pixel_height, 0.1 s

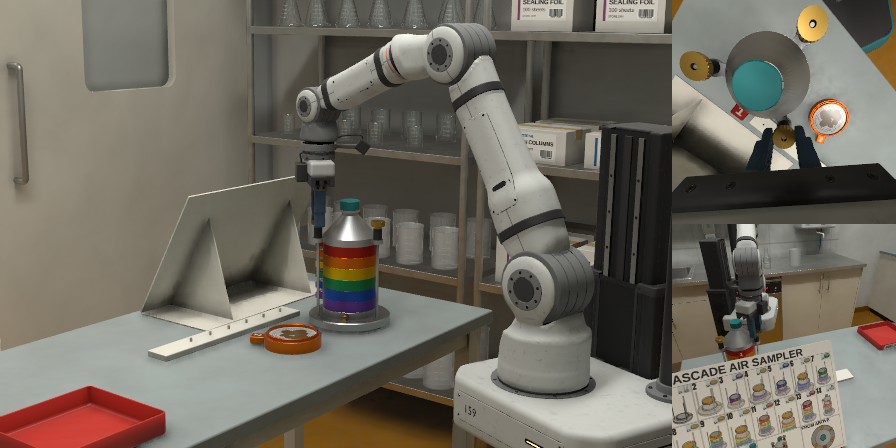R -33 404 1982, 0 100 0, 17 0 -99, 26. Base. Camera 621, 0 20 98, 100 0 0

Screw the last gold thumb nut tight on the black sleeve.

R317218216499561500491 B500500500
